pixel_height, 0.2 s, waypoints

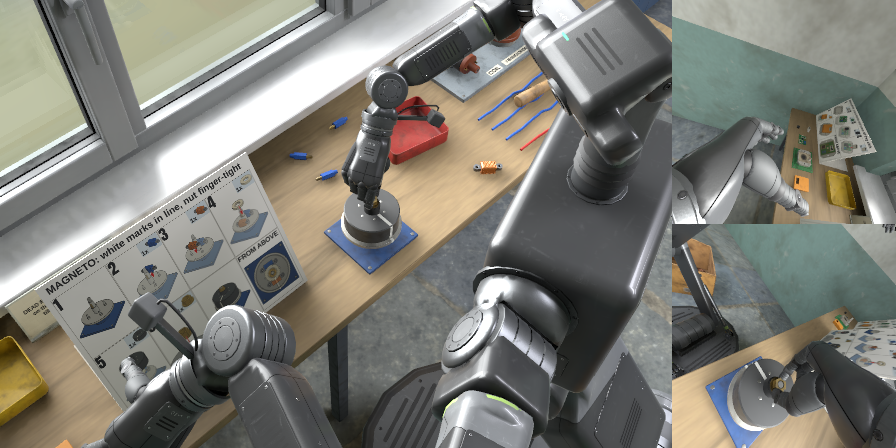R 52 1110 851, -1 100 1, -36 1 -93, 5, tips 16 33 124, 15 62 125, 7 44 64, -10 42 57, -22 41 52. L -274 775 294, -66 65 38, 38 -14 91, 96, tips 15 12 123, 21 -106 124, 4 -106 125, -13 -107 122, -28 -104 102. Base. Camera 1237, -1 81 58, 100 2 0

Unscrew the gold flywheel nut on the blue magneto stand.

R371197126499447499495t500516495i502485495m500500499r500501499l500501499 L102413462500500500500 B500500500
